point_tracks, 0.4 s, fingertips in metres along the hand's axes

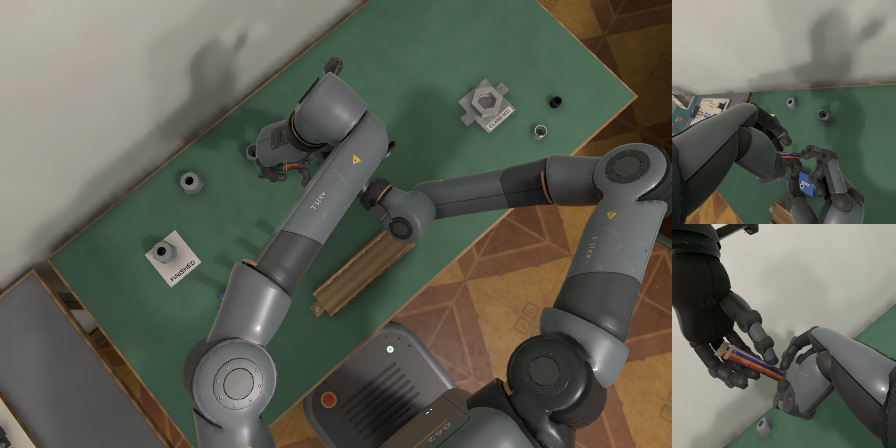R -67 -111 910, -98 2 19, -1 -100 3, 6, tips 17 30 107, 25 59 109, 6 45 64, -13 42 57. L -73 -111 868, 19 27 94, 98 -4 -19, 19, tips 17 -29 124, 25 -65 124, 6 -64 125, -14 -65 121. Camera 1057, -1 -18 -98
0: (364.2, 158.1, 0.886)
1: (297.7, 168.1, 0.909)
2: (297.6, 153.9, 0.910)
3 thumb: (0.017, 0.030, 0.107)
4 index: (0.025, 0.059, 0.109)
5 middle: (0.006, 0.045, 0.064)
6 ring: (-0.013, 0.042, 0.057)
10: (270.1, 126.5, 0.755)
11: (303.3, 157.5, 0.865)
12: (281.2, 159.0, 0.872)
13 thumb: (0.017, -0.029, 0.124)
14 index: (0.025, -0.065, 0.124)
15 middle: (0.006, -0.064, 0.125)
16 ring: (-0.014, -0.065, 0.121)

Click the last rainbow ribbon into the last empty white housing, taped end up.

0: (364.1, 158.2, 0.886)
1: (297.6, 166.7, 0.909)
2: (297.5, 155.6, 0.910)
3 thumb: (0.018, 0.034, 0.106)
4 index: (0.025, 0.054, 0.106)
6 ring: (-0.013, 0.041, 0.057)
10: (271.0, 129.0, 0.763)
11: (301.6, 159.7, 0.873)
12: (285.1, 160.8, 0.879)
13 thumb: (0.018, -0.037, 0.121)
14 index: (0.025, -0.060, 0.123)
15 middle: (0.006, -0.061, 0.124)
16 ring: (-0.014, -0.063, 0.121)
